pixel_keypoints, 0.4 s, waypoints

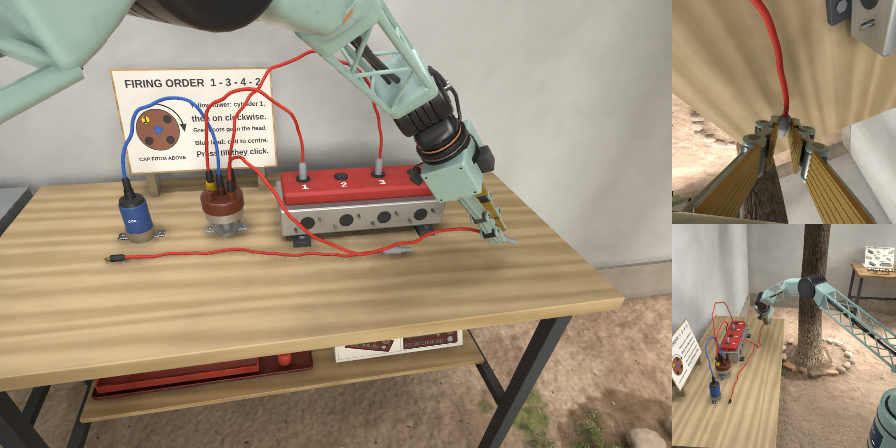R 328 11 824, 58 61 54, 27 -77 57, 17. Base. Camera 569, 3 -82 -58

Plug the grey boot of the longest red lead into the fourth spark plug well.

R630400481634467516639456499 B500500500
